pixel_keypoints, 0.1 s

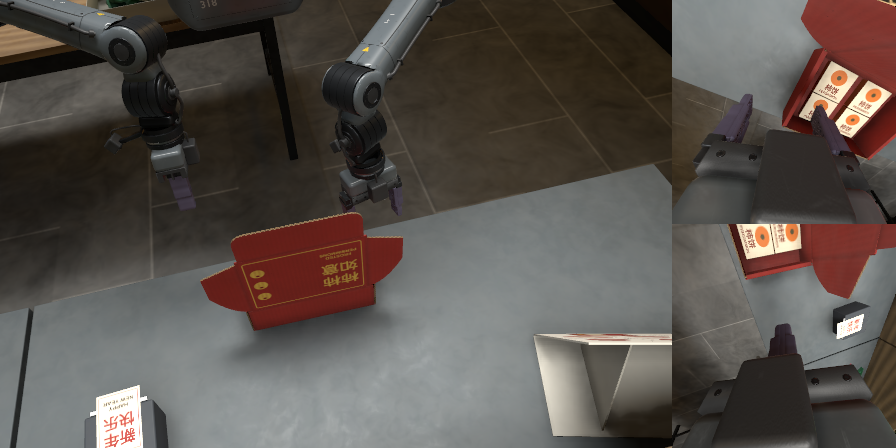R -270 -40 1023, 13 81 58, 20 55 -81, 0. L 76 -14 1102, 16 70 69, -90 40 -19, 85. Base. Camera 1861, -8 -63 -78

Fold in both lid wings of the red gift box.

R350363467369448473369459469 L538408500520495502575466490 B500500500
